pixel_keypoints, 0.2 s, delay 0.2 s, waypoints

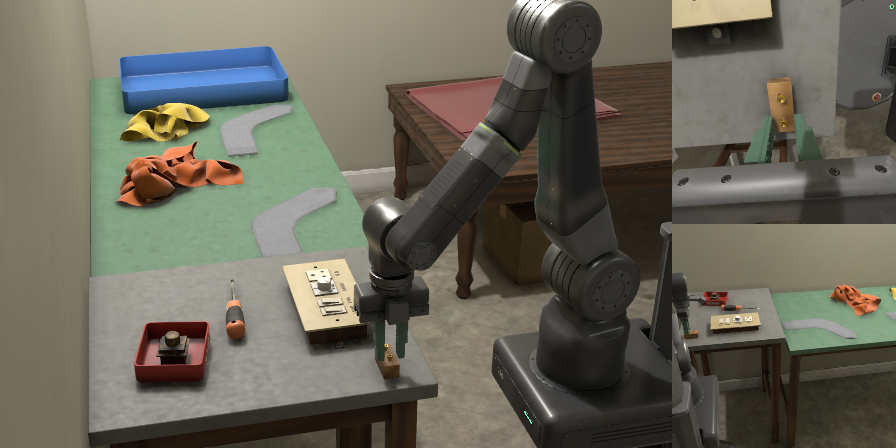R 87 203 1614, 1 89 46, 98 -10 18, 22. Base. Camera 960, -1 -89 -45

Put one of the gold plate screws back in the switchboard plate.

R555593501547690502559687500 B500500500
